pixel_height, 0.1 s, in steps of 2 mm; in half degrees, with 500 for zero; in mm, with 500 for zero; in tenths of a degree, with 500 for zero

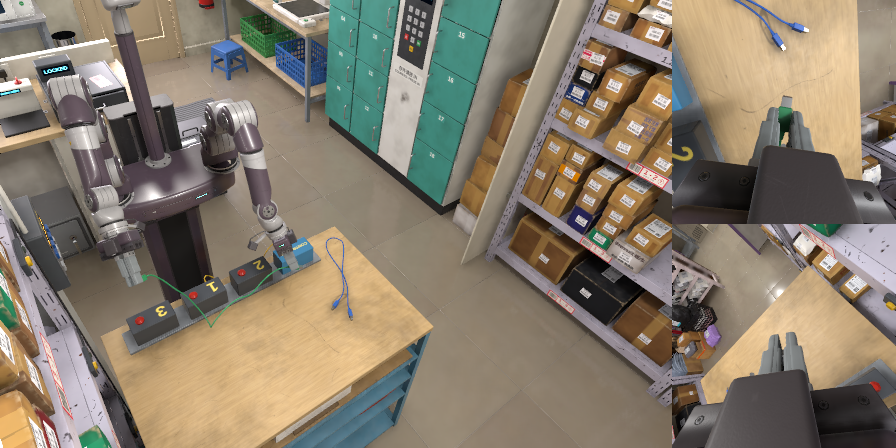R -465 943 728, 39 68 -62, -91 39 -14, 7. L -78 1139 969, 39 90 -21, 20 -31 -93, 15. Base. Camera 1358, 4 70 71, 100 -5 0

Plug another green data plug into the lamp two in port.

R135279203507499519493 L291255126494521504485
